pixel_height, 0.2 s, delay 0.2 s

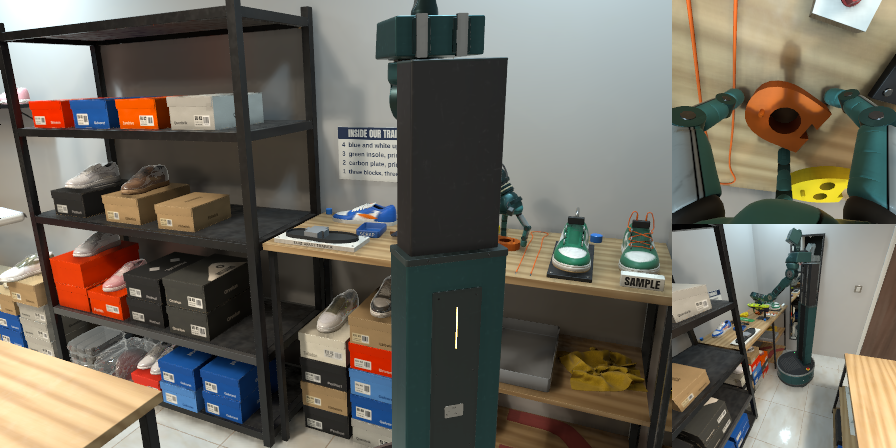R 547 532 1633, 0 100 0, -74 0 67, 104, tips 0 -60 153, 52 30 153, -52 30 153. Base. Camera 559, -1 27 96, 100 3 0

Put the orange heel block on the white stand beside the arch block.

R504240022500500500498t500502500i498499500m502499500 B500500500
